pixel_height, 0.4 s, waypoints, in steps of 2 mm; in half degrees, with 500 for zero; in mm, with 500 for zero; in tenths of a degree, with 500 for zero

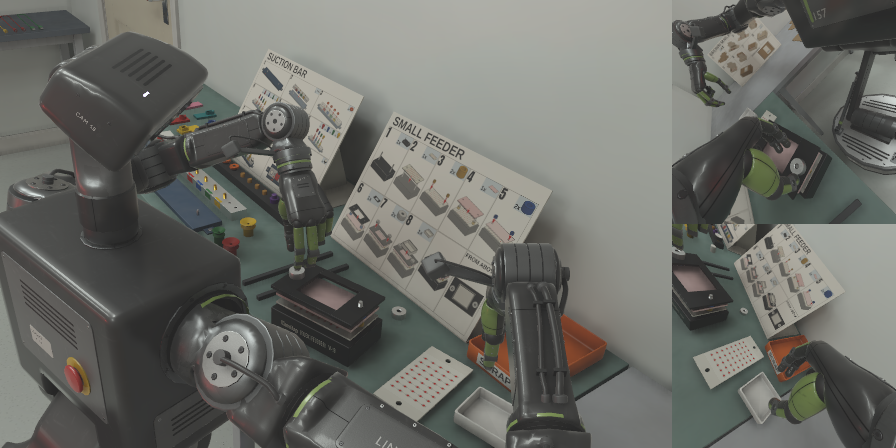R 243 600 717, 0 100 1, 28 -1 96, 40, tips 15 19 124, 23 74 125, 6 74 125, -10 40 66, -21 40 59. L -38 621 968, 0 100 1, -40 -1 92, 40, tips 15 -19 124, 24 -74 125, 6 -74 125, -10 -40 67, -22 -39 60. Base. Camera 1563, 2 50 87, 100 -5 0

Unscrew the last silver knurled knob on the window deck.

R490345481500500500499t500500500i500501500m500500500r500500499l499500499 L296266456500501500499t500500500i499501500m500500500r500499500l500500500 B500500500
